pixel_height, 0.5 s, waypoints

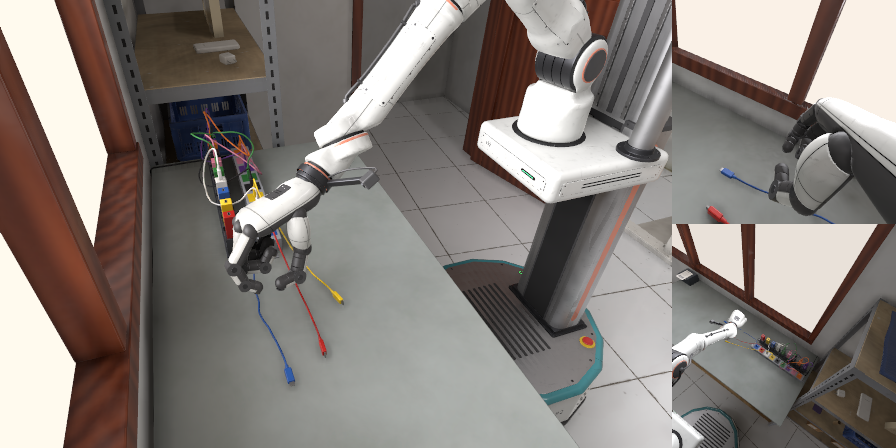R -113 546 531, -9 90 -43, -86 -29 -43, 9, tips 24 45 154, 25 88 157, 9 62 105, -14 57 94, -30 55 84. Base. Camera 651, 0 61 80, 100 0 0

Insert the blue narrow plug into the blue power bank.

R284358026501502464499t501500500i500500500m500500500r500500500l500500500 B500500500
